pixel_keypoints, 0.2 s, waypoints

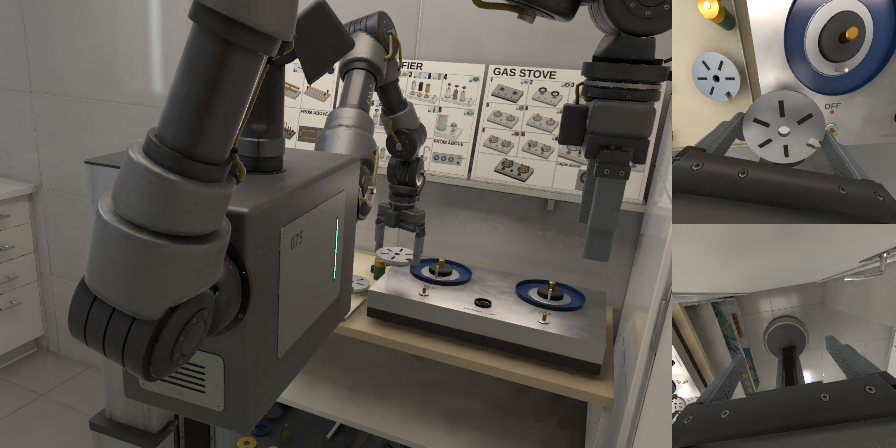R 246 4 536, -5 95 30, -35 26 -90, 110. L 150 72 1373, -6 95 30, 73 25 -64, 103. Base. Camera 631, 5 -95 -30

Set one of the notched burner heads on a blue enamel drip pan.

R780314500751479500759534500 L611474485621556479591533491 B501500500
